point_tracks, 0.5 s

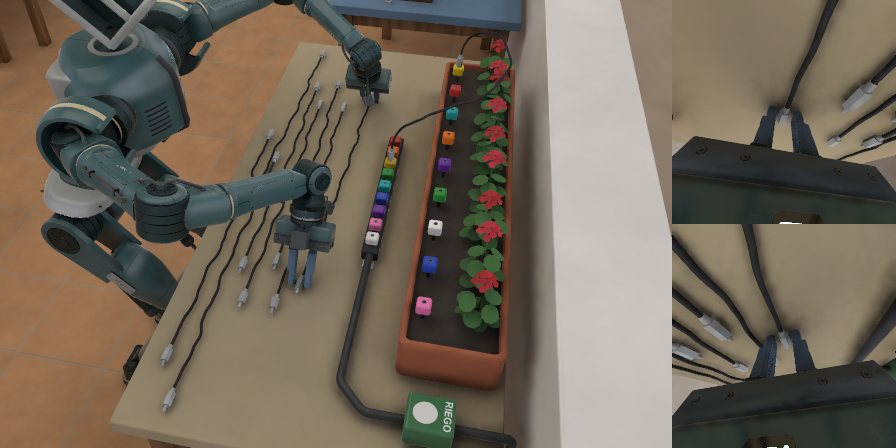R -71 109 1292, -12 95 29, 97 18 -19, 22. L 94 -340 1748, 11 31 94, -97 -17 17, 22. Base. Camera 1000, 0 -71 -70
0: (305.3, 220.7, 1.257)
1: (289.0, 276.0, 1.296)
2: (309.4, 280.0, 1.288)
10: (367.1, 73.0, 1.635)
11: (362.3, 95.6, 1.752)
12: (377.6, 97.7, 1.745)
base: (0.000, 0.000, 0.000)

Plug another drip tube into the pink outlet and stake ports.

0: (305.3, 221.4, 1.258)
1: (294.3, 277.7, 1.295)
2: (304.1, 279.6, 1.292)
10: (367.0, 73.7, 1.636)
11: (366.2, 96.7, 1.751)
12: (373.6, 97.8, 1.748)
